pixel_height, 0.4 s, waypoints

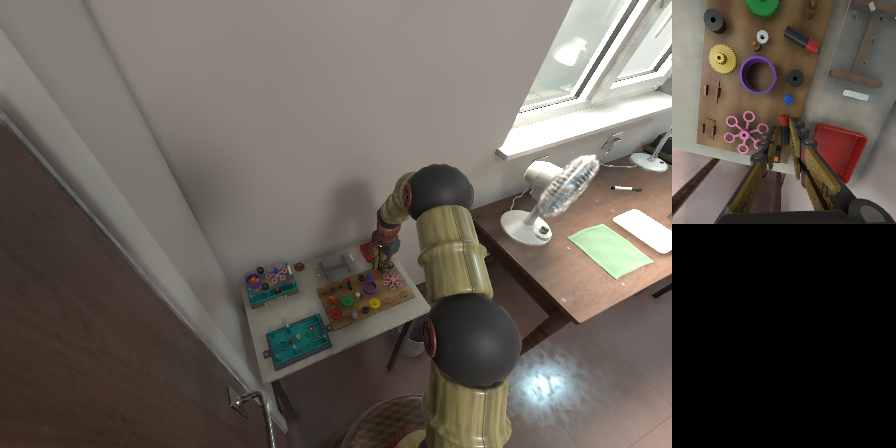R 172 940 629, 0 100 -2, -64 1 77, 19. Camera 976, 0 74 67, 100 0 0

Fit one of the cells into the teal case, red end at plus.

R380267032501500500500
